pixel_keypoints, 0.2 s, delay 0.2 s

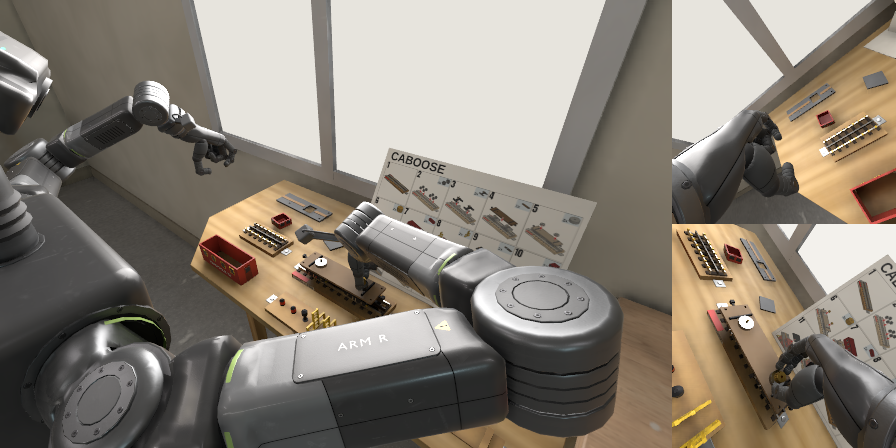R 53 115 733, 4 83 56, 16 -55 82, 21, tips 15 28 125, 24 64 126, 6 64 125, -10 41 64, -21 39 59. L -306 -137 906, 4 83 56, -65 45 -62, 23, tips 17 -20 106, 17 -74 107, 6 -44 74, -10 -40 66, -21 -39 59. Base. Camera 586, -3 -82 -56

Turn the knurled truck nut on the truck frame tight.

R524509501528587506521571497t500500500i500499500m500500500r500500502l500500501 L371353500374426498390415503t500501500i500500500m500500500r500500499l500500500 B500500500
